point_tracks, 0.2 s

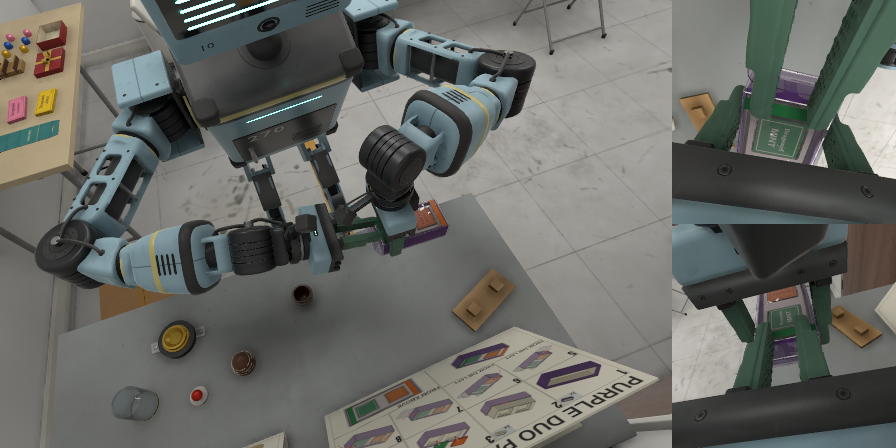R 63 10 650, 95 -15 29, 29 81 -51, 20. L 98 19 685, 10 53 84, -28 -80 53, 62. Camera 785, -9 -52 -85
0: (304.8, 239.7, 0.615)
1: (366.9, 219.4, 0.660)
2: (374.5, 238.0, 0.639)
10: (389.2, 194.8, 0.584)
11: (379.7, 215.6, 0.707)
12: (395.5, 251.5, 0.663)

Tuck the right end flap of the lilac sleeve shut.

0: (301.1, 242.1, 0.618)
1: (363.5, 220.4, 0.660)
2: (371.0, 239.0, 0.639)
10: (389.2, 194.6, 0.584)
11: (380.5, 217.1, 0.705)
12: (394.7, 249.5, 0.665)
